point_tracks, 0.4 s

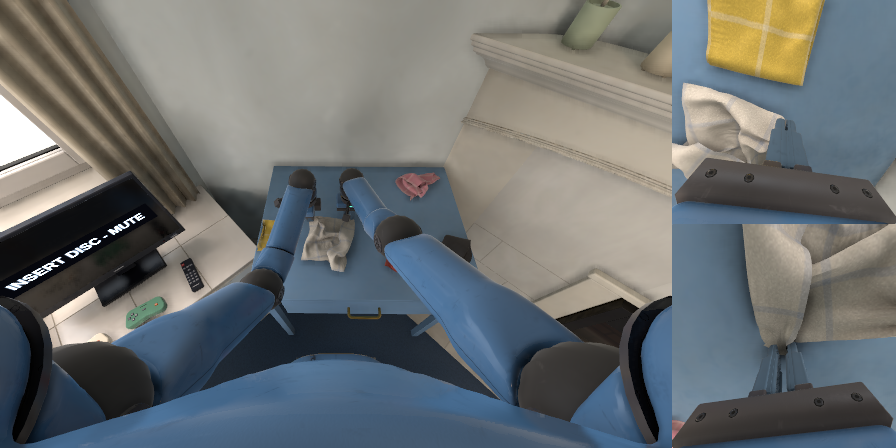R 50 -34 982, 0 47 88, -100 0 0, 13. L -97 -24 913, 0 43 90, 0 -90 43, 2. Base. Head 0 56. Camera 988, 0 -56 -83
0: (349.0, 197.5, 0.877)
1: (351.7, 214.5, 0.982)
2: (343.5, 214.6, 0.982)
10: (305.4, 199.6, 0.805)
11: (309.0, 213.8, 0.918)
12: (308.7, 219.1, 0.908)
base: (0.000, 0.000, 0.000)
head: (0.000, 0.981)

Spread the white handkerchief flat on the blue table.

0: (350.2, 198.4, 0.879)
1: (351.2, 215.4, 0.985)
2: (346.2, 215.4, 0.985)
10: (305.4, 199.5, 0.805)
11: (309.0, 214.0, 0.918)
12: (308.8, 218.8, 0.909)
